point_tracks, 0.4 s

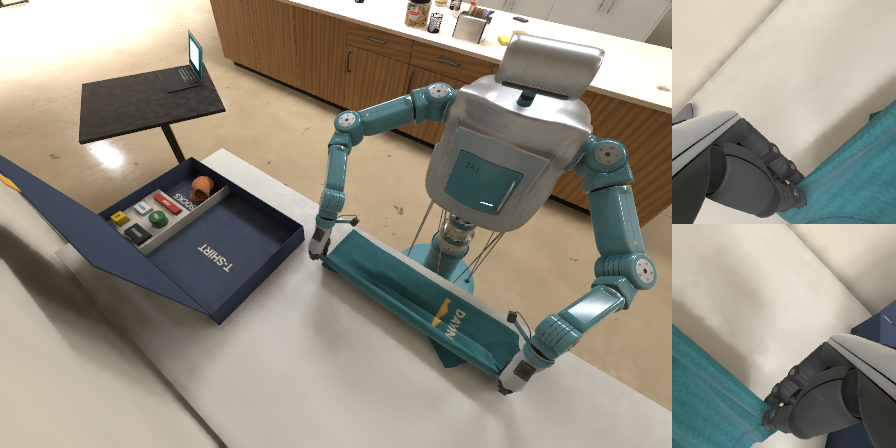R -46 109 1064, 9 52 85, -61 71 -36, 0, tips 16 39 125, 23 51 126, 4 51 126. L 444 415 827, 9 51 85, 61 -70 36, 0, tips 15 -36 126, 23 -51 126, 4 -51 126. Base. Camera 980, 1 -62 -78
0: (316.9, 238.0, 0.962)
1: (323.5, 252.2, 1.068)
2: (319.9, 256.5, 1.060)
3: (0.016, 0.039, 0.125)
4: (0.023, 0.051, 0.126)
5: (0.004, 0.051, 0.126)
10: (517.8, 372.0, 0.724)
11: (500.6, 373.1, 0.830)
12: (497.5, 379.7, 0.823)
13: (0.015, -0.036, 0.126)
14: (0.023, -0.051, 0.126)
15: (0.004, -0.051, 0.126)
base: (0.000, 0.000, 0.000)

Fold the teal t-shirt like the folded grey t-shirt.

0: (311.2, 249.2, 0.971)
1: (317.7, 263.1, 1.075)
2: (314.1, 267.4, 1.067)
3: (0.018, 0.069, 0.112)
4: (0.019, 0.032, 0.117)
5: (0.005, 0.042, 0.120)
10: (508.0, 385.7, 0.733)
11: (491.6, 386.3, 0.837)
12: (488.5, 392.9, 0.830)
13: (0.019, -0.069, 0.112)
14: (0.018, -0.031, 0.116)
15: (0.005, -0.041, 0.121)
